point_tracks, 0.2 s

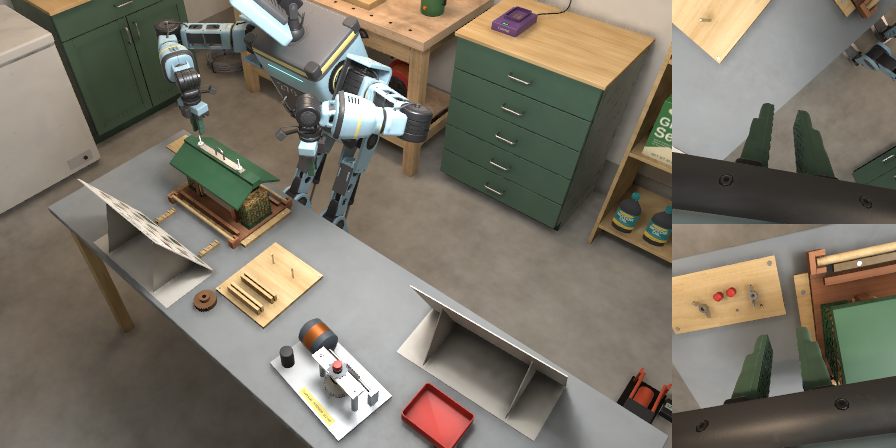R -503 -347 2119, 3 70 71, 77 45 -46, 24. L -70 -165 1731, 3 70 71, 18 -71 69, 20. Base. Camera 1440, -3 -70 -72
0: (191.1, 100.5, 2.033)
1: (193.8, 126.2, 2.129)
2: (201.6, 130.6, 2.109)
10: (309.2, 135.6, 1.646)
11: (312.9, 163.7, 1.745)
12: (310.2, 172.3, 1.718)
base: (0.000, 0.000, 0.000)

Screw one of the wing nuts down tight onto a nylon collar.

0: (191.3, 109.4, 2.081)
1: (193.5, 134.3, 2.176)
2: (202.1, 138.1, 2.158)
10: (309.1, 135.7, 1.646)
11: (312.9, 163.8, 1.745)
12: (310.2, 172.4, 1.718)
